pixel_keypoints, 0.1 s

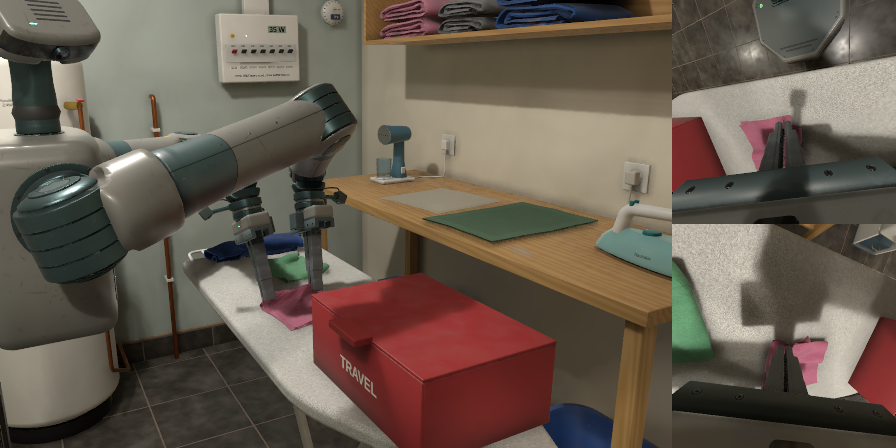R -44 132 1296, 8 99 -11, 46 -13 -88, 3. L -141 147 1247, 25 97 -4, -40 14 91, 5. Base. Camera 1369, -2 -97 -25

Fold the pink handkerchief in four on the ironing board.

R474511506477593502480592507 L417524506429607502431606507 B500500500
